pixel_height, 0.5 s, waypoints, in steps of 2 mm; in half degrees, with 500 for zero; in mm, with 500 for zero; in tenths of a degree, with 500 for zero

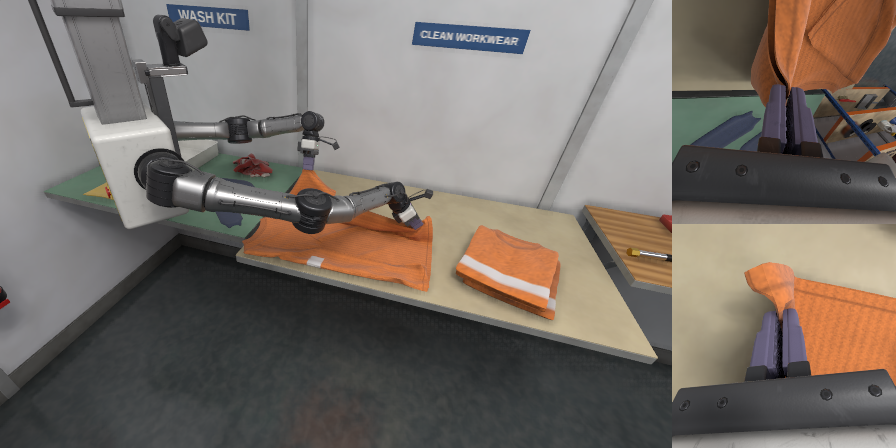R 330 660 984, 67 74 7, 11 0 -99, 4. L -83 553 1198, -7 93 -36, -17 -37 -91, 3. Base. Camera 1555, 3 57 82, 100 -5 0

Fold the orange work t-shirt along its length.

R416222447500500500496 L308166501500500500502 B499500500
